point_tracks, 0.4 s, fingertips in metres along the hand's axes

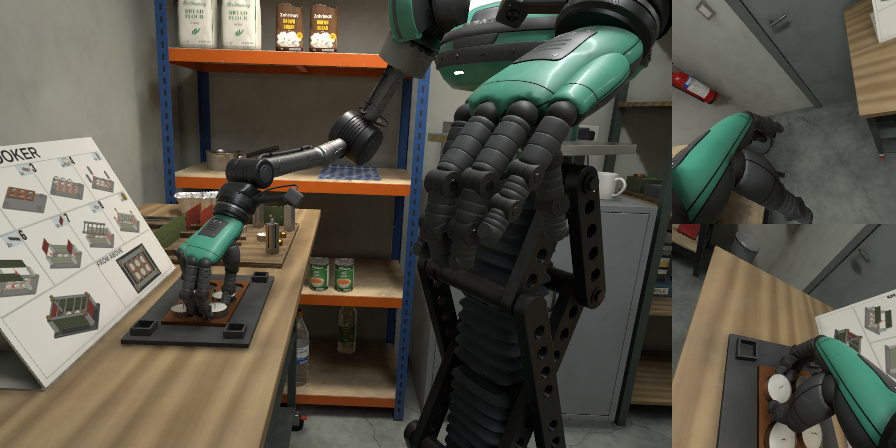R -189 126 715, -5 97 23, -47 18 -86, 32, tips 14 23 124, 24 69 125, 6 69 125, -10 43 56, -22 42 51. L 112 6 314, -3 97 23, 88 -9 47, 96, tips 15 12 123, 21 -106 124, 4 -106 125, -13 -107 122, -28 -104 102. Base. Camera 1191, 3 -97 -24
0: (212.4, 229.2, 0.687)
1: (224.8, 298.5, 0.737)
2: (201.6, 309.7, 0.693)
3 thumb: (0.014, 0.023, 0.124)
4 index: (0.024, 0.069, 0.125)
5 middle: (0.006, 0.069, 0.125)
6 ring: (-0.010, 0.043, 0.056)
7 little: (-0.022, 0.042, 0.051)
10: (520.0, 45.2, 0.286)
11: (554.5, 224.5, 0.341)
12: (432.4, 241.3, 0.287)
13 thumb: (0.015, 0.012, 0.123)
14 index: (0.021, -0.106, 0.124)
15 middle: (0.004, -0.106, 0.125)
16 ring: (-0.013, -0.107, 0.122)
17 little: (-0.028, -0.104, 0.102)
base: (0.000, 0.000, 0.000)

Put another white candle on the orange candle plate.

0: (212.5, 229.2, 0.687)
1: (225.2, 298.3, 0.738)
2: (201.1, 309.9, 0.692)
3 thumb: (0.014, 0.021, 0.124)
4 index: (0.024, 0.070, 0.125)
5 middle: (0.006, 0.070, 0.125)
6 ring: (-0.011, 0.042, 0.056)
7 little: (-0.021, 0.041, 0.052)
10: (520.2, 45.2, 0.285)
11: (554.5, 224.5, 0.341)
12: (432.4, 241.3, 0.287)
